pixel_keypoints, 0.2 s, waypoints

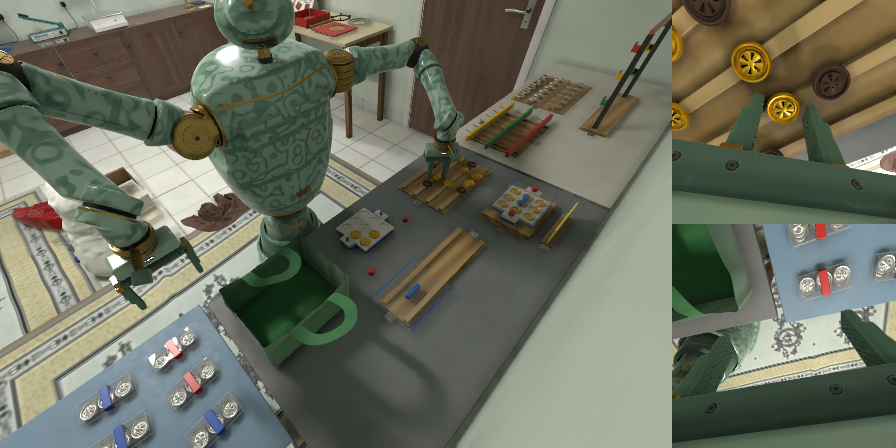R -337 122 632, 6 68 73, -73 53 -44, 110. L 364 -178 1125, 5 68 73, -100 1 6, 41. Base. Camera 741, -6 -68 -73

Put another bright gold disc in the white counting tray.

R305533500 L605383500592426499605425500
